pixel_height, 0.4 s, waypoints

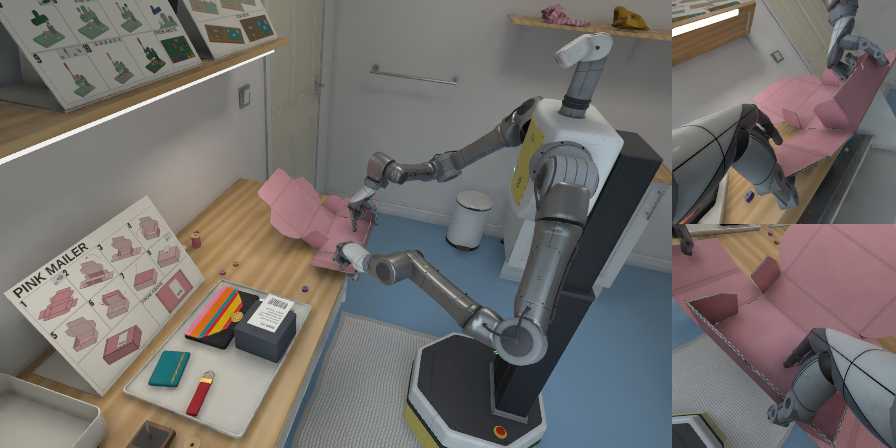R 166 818 1248, 33 93 -17, -94 33 -3, 44, tips 12 10 134, 15 92 138, 7 49 69, -11 46 61. L 82 800 977, -31 88 35, 58 47 -66, 29, tips 14 -19 122, 16 -81 124, 7 -47 80, -11 -43 71. Base. Camera 851, 4 55 83, 100 -7 0

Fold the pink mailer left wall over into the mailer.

R365227020499499494499t499503500i502506499m500500500r500500500 L343247097500511500499t500499500i500500500m500499500r500500499 B500500500
